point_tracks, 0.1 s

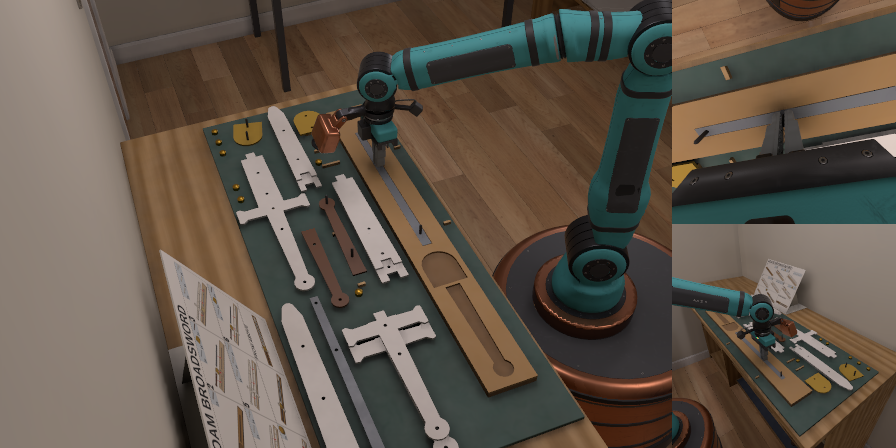R 99 -149 1742, 5 72 70, 33 65 -69, 4. Base. Camera 1167, -5 -71 -70
0: (377.6, 116.1, 1.659)
1: (376.0, 155.3, 1.751)
2: (379.9, 161.5, 1.734)
base: (0.000, 0.000, 0.000)

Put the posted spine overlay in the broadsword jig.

0: (377.7, 116.6, 1.659)
1: (374.6, 153.4, 1.758)
2: (381.6, 164.4, 1.728)
